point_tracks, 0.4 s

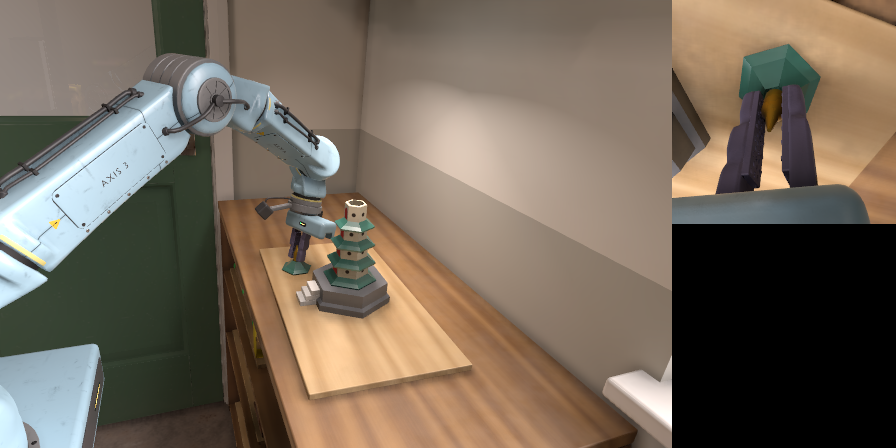R -85 59 929, -22 96 20, -74 -29 61, 13. Camera 464, 6 -92 -39
0: (305.9, 195.5, 0.906)
1: (299.5, 254.2, 0.919)
2: (288.8, 249.0, 0.939)

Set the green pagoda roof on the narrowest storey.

0: (306.8, 172.7, 0.888)
1: (298.4, 232.0, 0.905)
2: (291.5, 229.1, 0.917)
